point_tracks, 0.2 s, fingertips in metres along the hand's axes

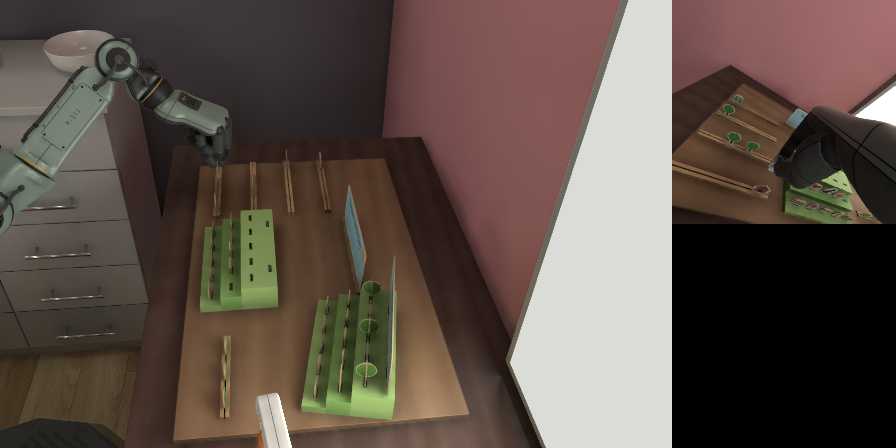R -237 -127 1207, 10 76 64, 99 -3 -12, 0, tips 20 48 148, 23 63 150, 8 53 76, -13 50 69. Base. Camera 797, 3 -78 -63
0: (201.4, 105.8, 1.130)
1: (211.1, 159.4, 1.208)
2: (220.8, 159.0, 1.206)
3 thumb: (0.020, 0.048, 0.148)
4 index: (0.023, 0.063, 0.150)
5 middle: (0.008, 0.053, 0.076)
6 ring: (-0.013, 0.050, 0.069)
base: (0.000, 0.000, 0.000)

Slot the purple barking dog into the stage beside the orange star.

0: (202.6, 120.2, 1.090)
1: (212.6, 174.9, 1.168)
2: (222.9, 174.5, 1.165)
3 thumb: (0.021, 0.057, 0.144)
4 index: (0.024, 0.053, 0.146)
5 middle: (0.008, 0.054, 0.076)
6 ring: (-0.013, 0.051, 0.067)
base: (0.000, 0.000, 0.001)
